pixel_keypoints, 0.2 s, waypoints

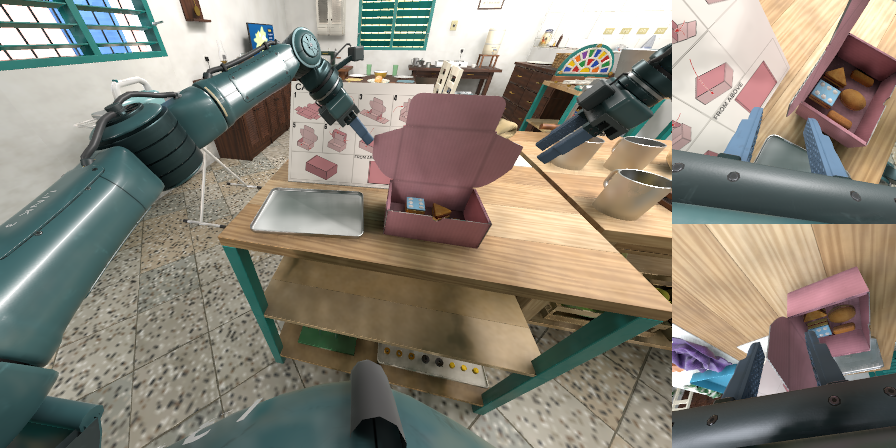R 423 -150 450, -37 46 81, -47 66 -59, 45. L 68 -218 539, 64 44 63, 20 70 -69, 46. Base. Camera 1190, 0 -77 -64

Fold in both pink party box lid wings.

R781298541701368535698386545 L495304500531373500523356500 B500500500
